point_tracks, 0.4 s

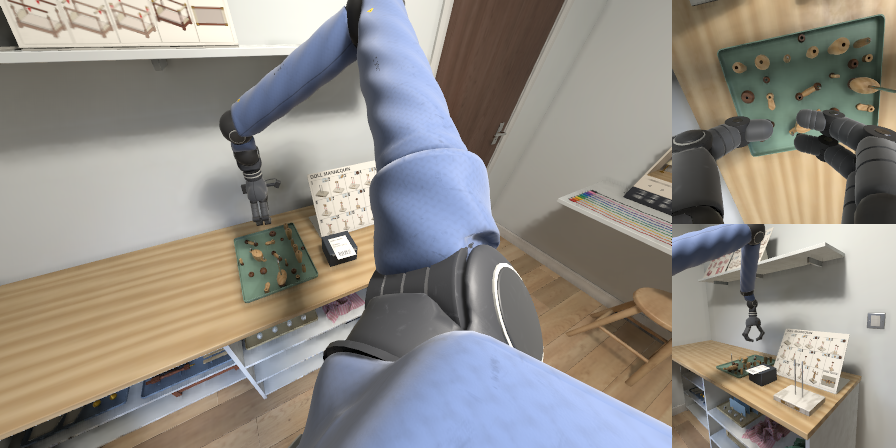R -277 -23 882, 3 77 64, 18 62 -76, 24, tips 0 -24 158, 15 22 160, -15 23 160. Base. Head -56 40. Camera 723, 0 -76 -65
0: (256.9, 190.9, 0.805)
1: (264.8, 213.8, 0.898)
2: (264.2, 220.5, 0.865)
3: (0.000, -0.024, 0.158)
4: (0.015, 0.022, 0.160)
5: (-0.015, 0.023, 0.160)
base: (0.000, 0.000, 0.000)
head: (-0.981, 0.695)

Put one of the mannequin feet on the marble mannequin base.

0: (258.6, 197.2, 0.845)
1: (269.4, 220.7, 0.927)
2: (262.3, 226.0, 0.898)
3: (0.000, -0.022, 0.158)
4: (0.015, 0.021, 0.160)
5: (-0.015, 0.022, 0.160)
head: (-0.978, 0.695)
